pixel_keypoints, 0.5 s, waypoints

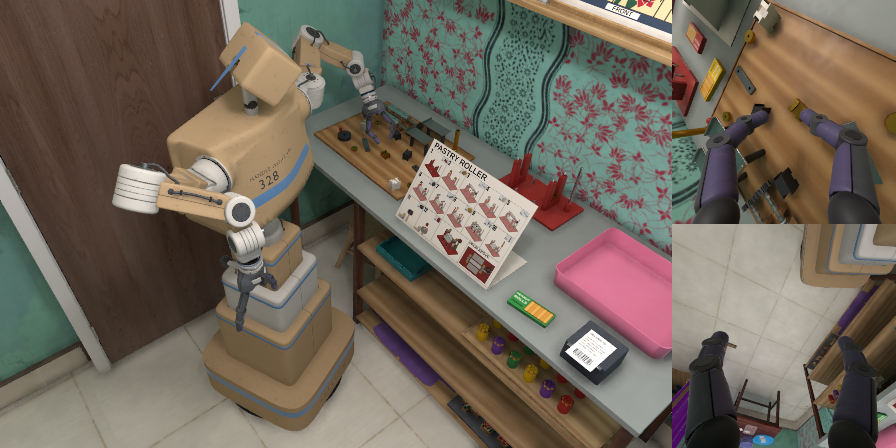R -196 202 1404, 1 72 69, 50 -61 62, 126, tips 0 -74 146, 0 74 147. L 183 -329 2149, 36 92 15, -85 25 46, 37, tips 0 27 146, 0 -26 146. Base. Camera 1345, -2 -72 -69

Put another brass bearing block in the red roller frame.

R416572500404650500438589500 L544325480547367504551374488t500500500i500500500 B500500500
